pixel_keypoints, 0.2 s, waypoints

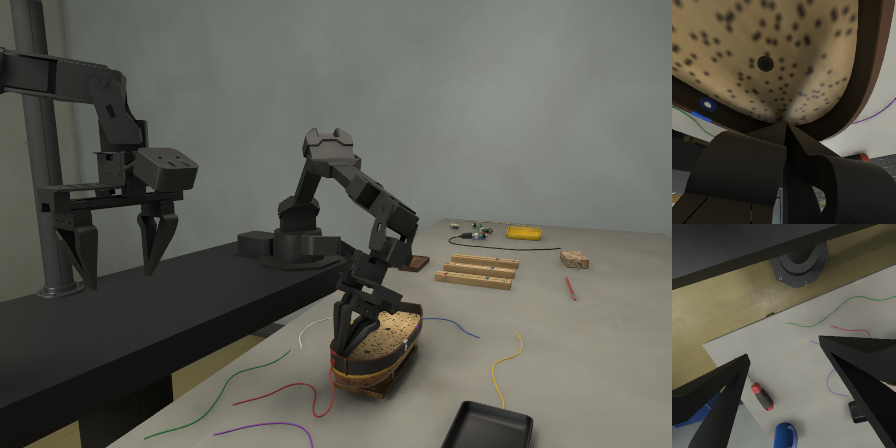R -242 56 533, 0 99 16, 55 -14 82, 66. L 5 175 641, -41 90 -14, 31 -1 -95, 0. Camera 355, -1 -98 -19

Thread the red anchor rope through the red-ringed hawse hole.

R280413500251585500320560500 L537569500
